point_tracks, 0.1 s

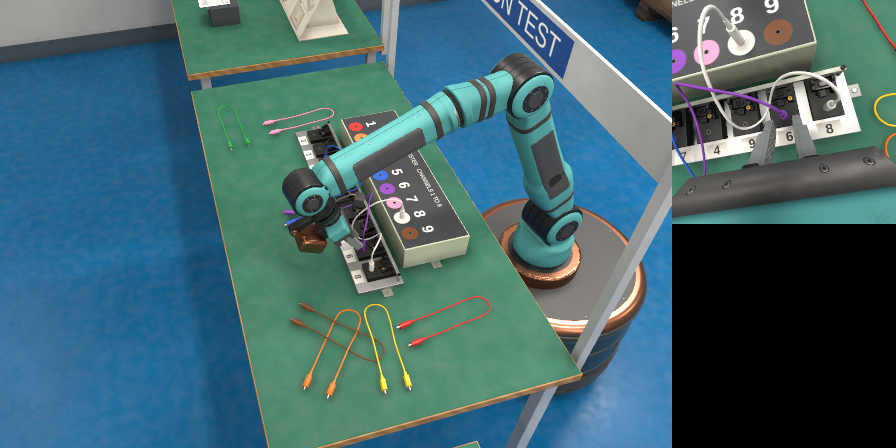R 47 39 1479, 51 48 71, 28 69 -66, 24. Base. Camera 1962, 0 -69 -72
0: (328.9, 214.7, 1.394)
1: (351.7, 232.6, 1.494)
2: (357.1, 245.5, 1.465)
base: (0.000, 0.000, 0.000)

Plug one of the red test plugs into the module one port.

0: (314.7, 198.6, 1.346)
1: (338.0, 219.4, 1.446)
2: (343.4, 232.4, 1.417)
